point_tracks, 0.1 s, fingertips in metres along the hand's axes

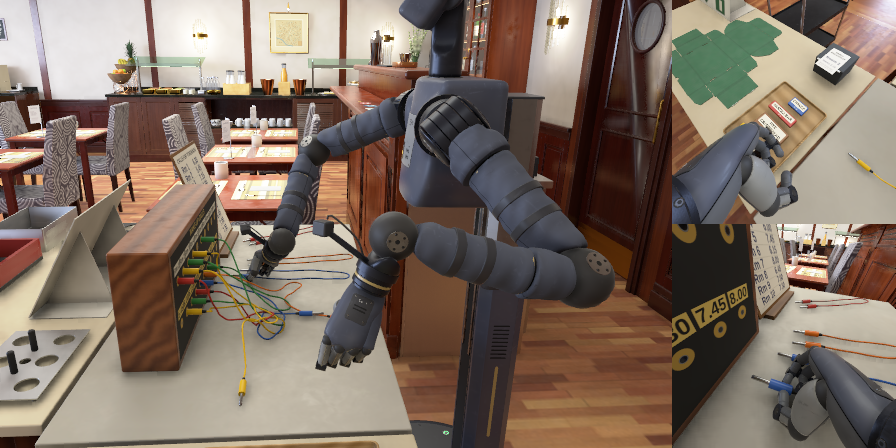R -266 167 1513, -53 82 24, -4 -31 95, 1, tips 18 35 105, 19 57 107, 6 44 63, -10 42 57, -22 41 51. L -15 203 818, -27 63 73, 31 -66 68, 11, tips 18 -29 107, 18 -66 107, 6 -43 74, -10 -41 66, -21 -39 60. Camera 635, 1 -95 -31
0: (265.8, 246.6, 1.484)
1: (245.6, 280.3, 1.503)
2: (246.5, 277.5, 1.523)
3 thumb: (0.018, 0.035, 0.105)
4 index: (0.019, 0.057, 0.107)
5 middle: (0.006, 0.044, 0.063)
6 ring: (-0.010, 0.042, 0.057)
7 little: (-0.022, 0.041, 0.051)
10: (347.7, 311.6, 0.730)
11: (329.1, 340.8, 0.828)
12: (322.9, 356.7, 0.807)
13 thumb: (0.018, -0.029, 0.107)
14 index: (0.018, -0.066, 0.107)
15 middle: (0.006, -0.043, 0.074)
16 ring: (-0.010, -0.041, 0.066)
17 little: (-0.021, -0.039, 0.060)

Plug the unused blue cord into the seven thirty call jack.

0: (265.3, 235.0, 1.475)
1: (245.1, 269.4, 1.492)
2: (245.9, 267.0, 1.511)
3 thumb: (0.019, 0.045, 0.101)
4 index: (0.021, 0.047, 0.102)
5 middle: (0.006, 0.045, 0.061)
6 ring: (-0.011, 0.042, 0.056)
7 little: (-0.022, 0.042, 0.051)
10: (347.8, 311.5, 0.730)
11: (329.1, 340.6, 0.828)
12: (322.9, 356.5, 0.807)
14 index: (0.018, -0.065, 0.107)
